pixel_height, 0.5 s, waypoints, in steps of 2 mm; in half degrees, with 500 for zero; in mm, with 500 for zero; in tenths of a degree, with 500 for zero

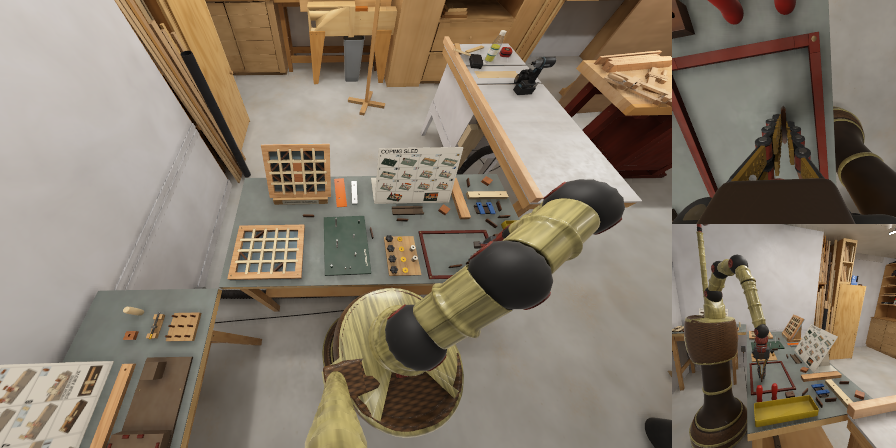R 652 1004 370, 0 100 1, -10 1 -100, 7. Base. Camera 1892, 0 87 50, 100 0 0

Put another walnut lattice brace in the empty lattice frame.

R473255482499487500493 B500500500
